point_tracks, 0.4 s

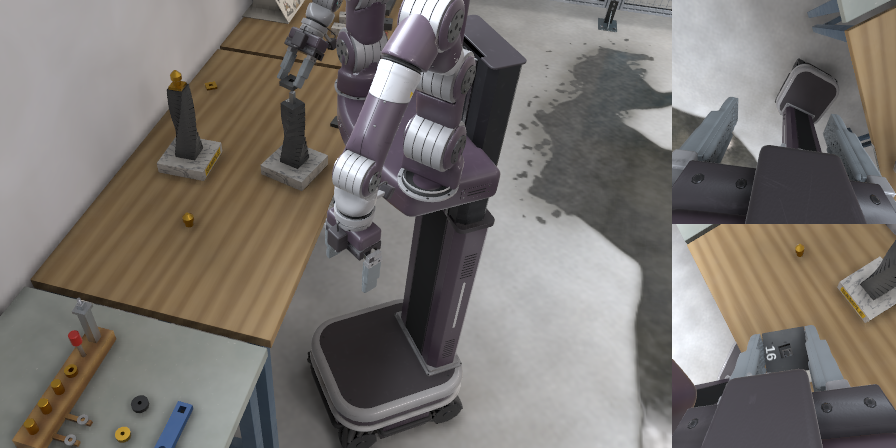R -116 -372 1673, -43 89 15, -79 -45 42, 44. L 28 79 1199, -2 71 70, -61 -57 55, 94. Base. Camera 1224, 2 -71 -71
0: (309.4, 34.5, 1.655)
1: (299.3, 82.6, 1.659)
2: (280.3, 73.8, 1.686)
10: (353.0, 219.1, 1.114)
11: (331.3, 247.5, 1.230)
12: (370.0, 284.9, 1.167)
base: (0.000, 0.000, 0.000)

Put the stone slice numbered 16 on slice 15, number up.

0: (310.3, 41.8, 1.670)
1: (298.5, 88.8, 1.675)
2: (282.3, 81.0, 1.698)
10: (353.0, 219.3, 1.114)
11: (331.3, 247.6, 1.230)
12: (370.1, 285.0, 1.167)
